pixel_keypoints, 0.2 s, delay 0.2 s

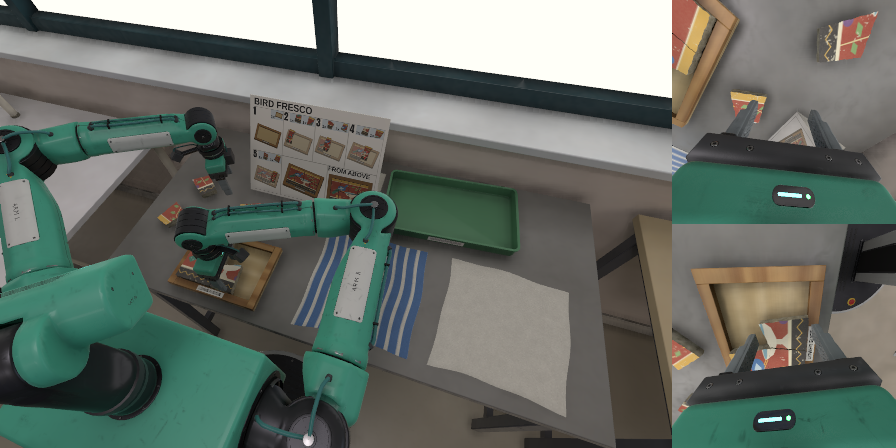R -284 124 847, 5 55 83, -17 83 -54, 78. L -328 -132 982, 5 54 84, -19 -82 54, 74. Base. Camera 838, -4 -55 -84

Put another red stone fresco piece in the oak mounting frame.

R420538470437549471426596477 L393413486405436488406473487 B500500500
